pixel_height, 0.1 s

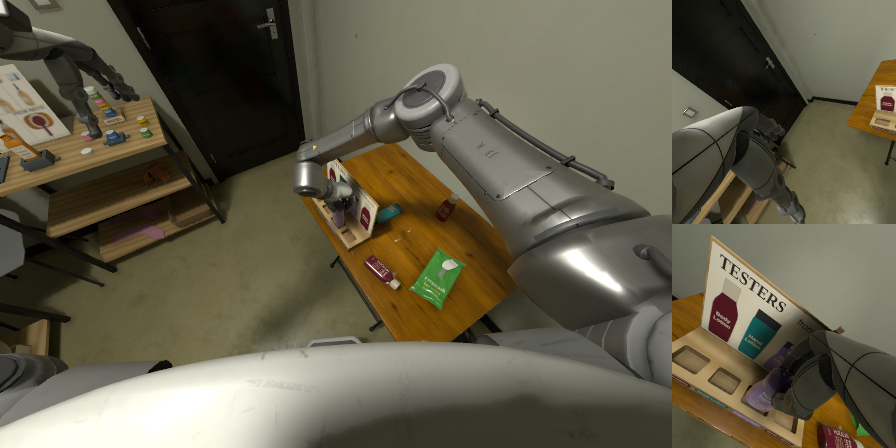R 11 639 491, 0 100 0, 86 0 52, 25, tips 15 30 134, 25 71 135, 7 72 135, -11 66 132. L -419 239 410, 0 100 0, 7 0 -100, 104, tips 9 10 133, 25 -112 135, 6 -113 135, -11 -113 131. Base. Camera 769, 0 84 55, 100 0 0

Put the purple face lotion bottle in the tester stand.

R338207123500500500485t502526491i498483494m500489496r500501500 L113110529500500500500 B500500500
